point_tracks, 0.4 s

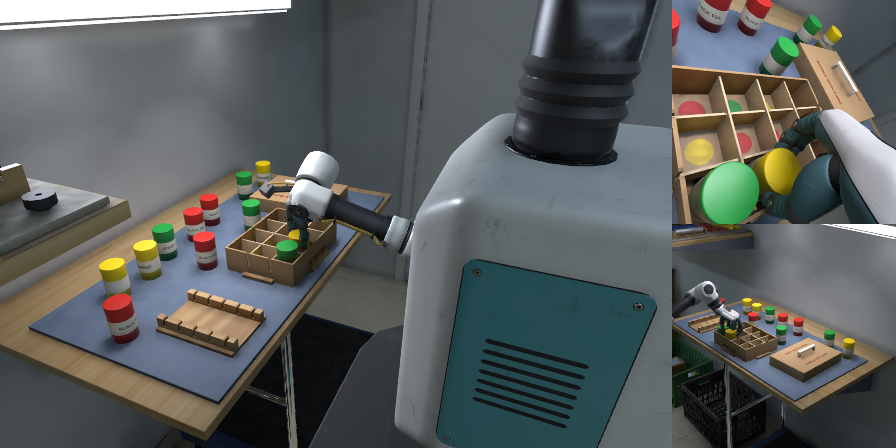R -88 30 1053, 0 89 46, -36 -43 83, 43, tips 15 16 124, 24 74 125, 6 74 125, -10 42 56, -22 42 51. Base. Camera 603, 1 -89 -46
0: (296.2, 189.2, 0.998)
1: (302.2, 241.7, 1.027)
2: (294.5, 229.6, 1.079)
3: (0.015, 0.016, 0.124)
4: (0.024, 0.074, 0.125)
5: (0.006, 0.074, 0.125)
6: (-0.010, 0.042, 0.056)
7: (-0.022, 0.042, 0.051)
base: (0.000, 0.000, 0.000)

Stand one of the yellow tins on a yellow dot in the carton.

0: (296.4, 189.6, 0.999)
1: (302.9, 242.8, 1.025)
2: (294.4, 229.4, 1.083)
3: (0.015, 0.012, 0.124)
4: (0.024, 0.079, 0.126)
5: (0.006, 0.079, 0.125)
7: (-0.021, 0.041, 0.051)
